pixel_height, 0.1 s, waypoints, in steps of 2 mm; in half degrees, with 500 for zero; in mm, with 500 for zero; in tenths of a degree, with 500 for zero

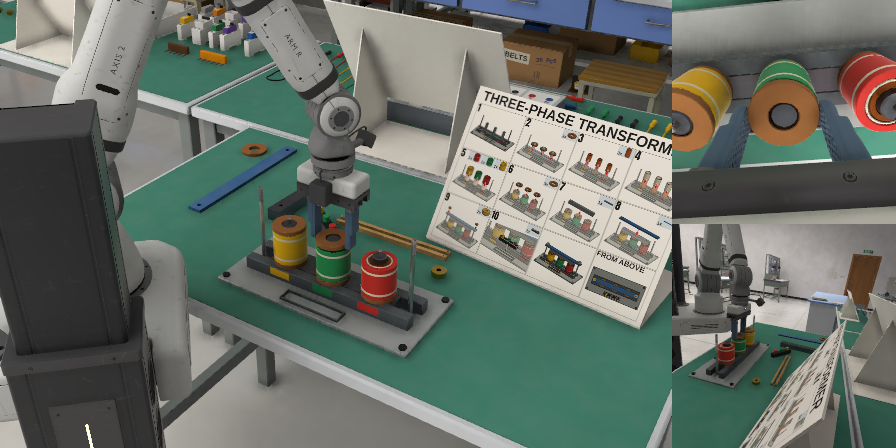R -6 703 1107, 0 100 0, 83 0 -55, 57. Base. Camera 1620, 0 52 85, 100 0 0

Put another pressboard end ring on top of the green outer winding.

R332235457500501500509 B500500500
